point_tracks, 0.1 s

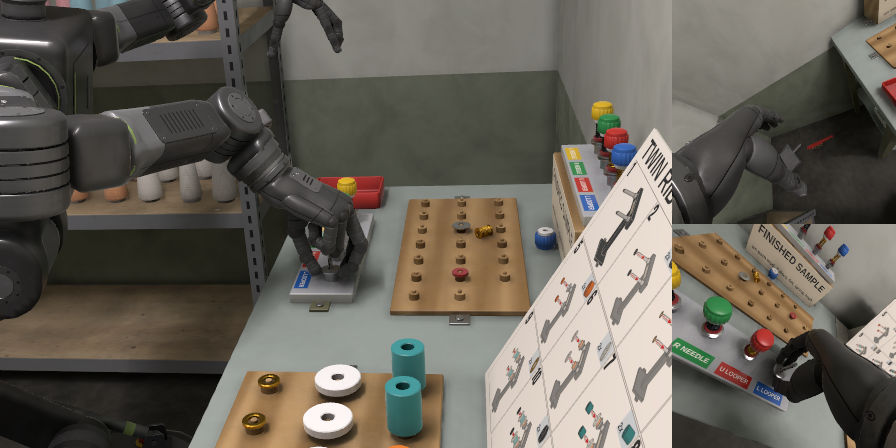R -9 52 1102, 10 92 38, 98 -4 -18, 22, tips 15 29 124, 24 66 125, 6 66 125, -10 43 56, -22 42 51. L -56 -315 1563, 7 92 39, -99 11 -8, 96, tips 15 12 123, 21 -106 124, 4 -106 125, -13 -107 122, -28 -104 102. Base. Camera 508, -7 -92 -39
0: (317.5, 174.9, 1.056)
1: (311.8, 264.7, 1.105)
2: (344.4, 263.6, 1.098)
3: (0.015, 0.029, 0.124)
4: (0.024, 0.066, 0.125)
5: (0.006, 0.066, 0.125)
6: (-0.010, 0.043, 0.056)
7: (-0.022, 0.042, 0.051)
10: (297.9, -21.0, 1.516)
11: (271.3, 50.7, 1.558)
12: (335.6, 44.7, 1.568)
13: (0.015, 0.012, 0.123)
14: (0.021, -0.106, 0.124)
15: (0.004, -0.106, 0.125)
16: (-0.013, -0.107, 0.122)
17: (-0.028, -0.104, 0.102)
base: (0.000, 0.000, 0.000)

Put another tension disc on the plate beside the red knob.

0: (317.5, 174.9, 1.056)
1: (309.4, 264.7, 1.106)
2: (346.9, 263.5, 1.097)
3: (0.015, 0.025, 0.124)
4: (0.024, 0.070, 0.125)
5: (0.006, 0.070, 0.125)
6: (-0.011, 0.043, 0.056)
7: (-0.021, 0.042, 0.051)
